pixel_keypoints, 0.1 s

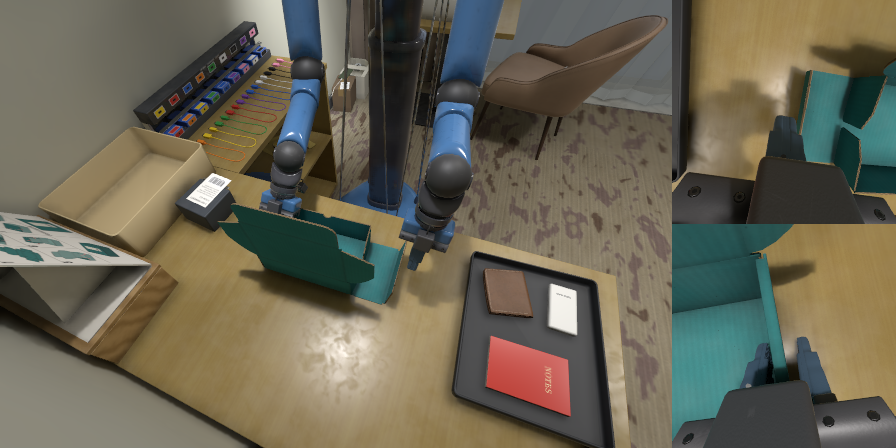R -166 36 843, -23 90 37, -93 -32 19, 29. L 171 84 682, -10 75 66, -93 -31 20, 0. Base. Camera 1543, -8 -58 -81

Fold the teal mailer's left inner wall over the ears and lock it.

R446458501446522501431515501 L591496507570554508581560506 B500500500
